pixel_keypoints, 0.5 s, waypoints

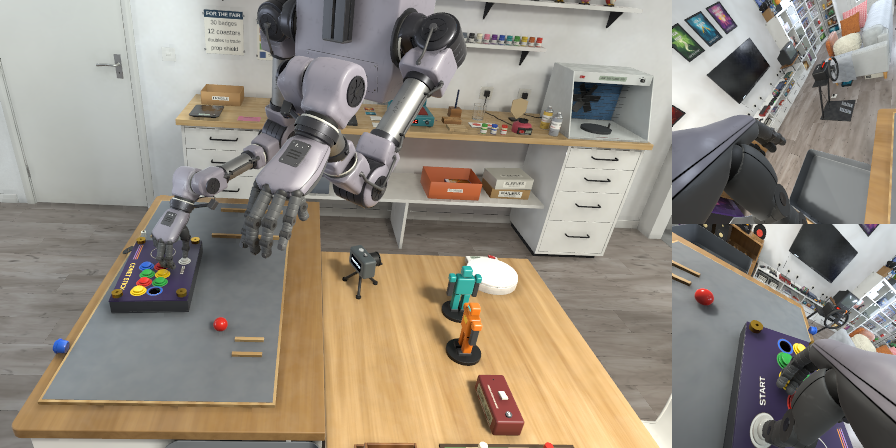R -439 98 1343, -6 86 51, -40 45 -80, 41, tips 16 15 124, 23 71 125, 5 72 125, -11 40 66, -27 38 59. L -86 5 725, -7 87 48, 58 -36 73, 96, tips 15 12 123, 26 -105 124, 5 -106 125, -16 -106 122, -40 -102 103. Base. Camera 1723, 7 -87 -48

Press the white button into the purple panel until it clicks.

R338488499347539491337550502t497519498i500500500m500501500r500500499l500500500 L444390499 B500500500
